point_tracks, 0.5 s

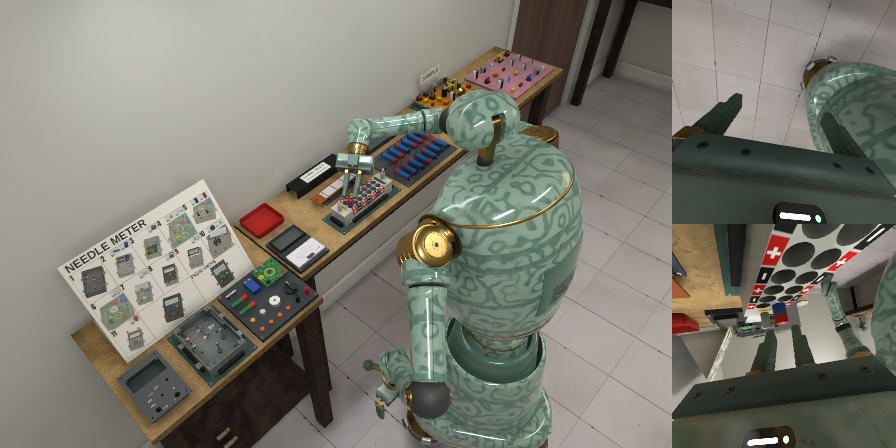R 42 -92 1611, -17 96 -21, 97 13 -22, 22. L 172 519 1557, 7 70 71, 70 -54 46, 110. Base. Camera 1983, -7 -70 -71
0: (355.4, 156.1, 1.636)
1: (342.2, 192.1, 1.615)
2: (355.7, 193.7, 1.606)
10: (393.8, 379.4, 1.472)
11: (407.5, 384.2, 1.587)
12: (378.9, 415.1, 1.527)
base: (0.000, 0.000, 0.000)

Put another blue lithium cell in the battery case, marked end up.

0: (365.0, 130.8, 1.610)
1: (355.1, 169.8, 1.621)
2: (368.8, 170.8, 1.622)
10: (393.8, 379.4, 1.471)
11: (407.6, 384.2, 1.587)
12: (379.0, 415.1, 1.527)
